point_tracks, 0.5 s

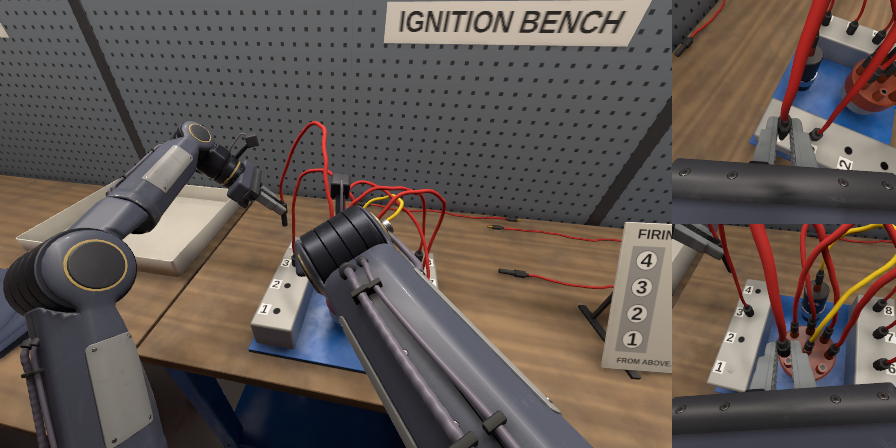R -3 56 473, -5 14 99, 100 -7 6, 14. L -135 -41 662, 68 52 52, 15 59 -79, 13. Base. Camera 1432, 0 -80 -60
0: (337.4, 254.2, 0.355)
1: (323.3, 256.6, 0.472)
2: (342.9, 255.2, 0.475)
10: (235.3, 175.6, 0.600)
11: (278.7, 209.7, 0.649)
12: (278.9, 202.3, 0.675)
base: (0.000, 0.000, 0.000)

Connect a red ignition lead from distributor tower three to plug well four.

0: (334.5, 265.8, 0.423)
1: (326.2, 265.1, 0.541)
2: (336.5, 264.5, 0.543)
10: (258.2, 198.3, 0.644)
11: (297.7, 226.6, 0.697)
12: (297.4, 222.0, 0.712)
base: (0.000, 0.000, -0.001)
